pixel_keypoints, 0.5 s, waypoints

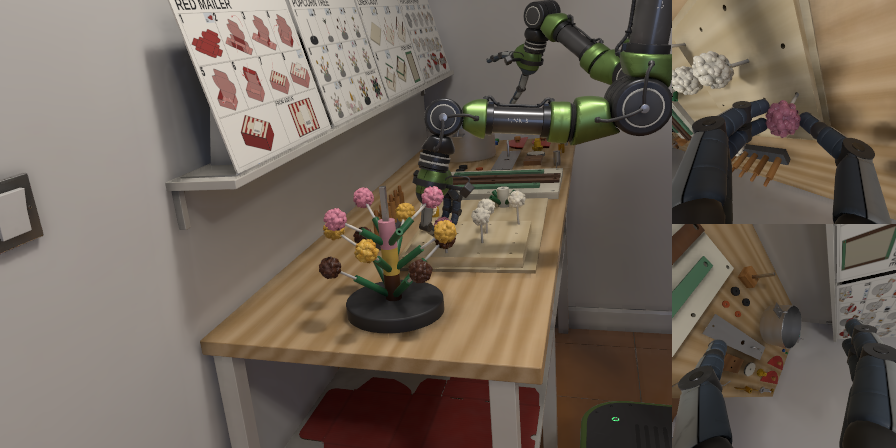R 507 -437 1917, -38 33 87, -37 -91 19, 126, tips 0 -75 146, 12 74 147, -12 74 147. L 224 2 1330, 26 72 64, -61 64 -47, 32, tips 0 25 145, 12 -24 147, -12 -25 146. Base. Camera 507, -12 -95 -29

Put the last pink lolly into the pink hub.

R690251500675315500655253500i500500500m500500500 L594409492599484495608468490t500490497i500508498m500509498 B500500500
